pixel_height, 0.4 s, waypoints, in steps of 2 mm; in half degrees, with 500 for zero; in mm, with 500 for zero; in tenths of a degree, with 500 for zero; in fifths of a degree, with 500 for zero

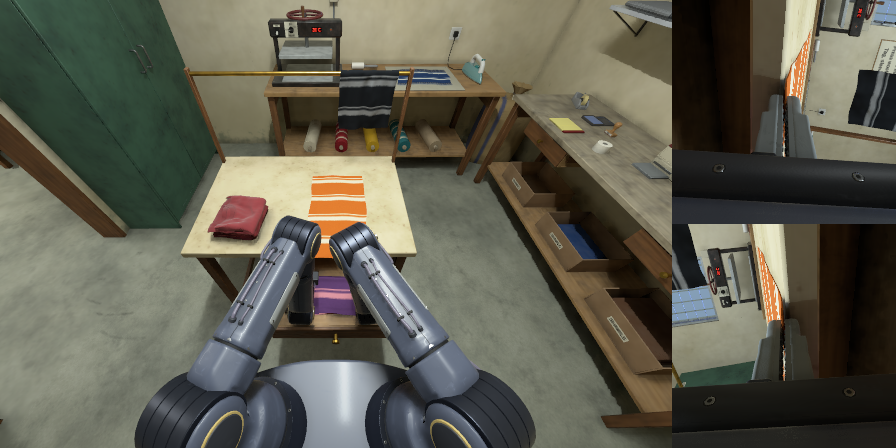R 100 794 504, 0 17 99, 0 99 -17, 2. L -105 795 503, 0 17 98, 0 -98 17, 2. Base. Head 0 50. Camera 1601, 0 77 64, 100 0 0

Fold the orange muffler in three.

R362256405499500500498 L307256404499500500499 B500500500 E500500
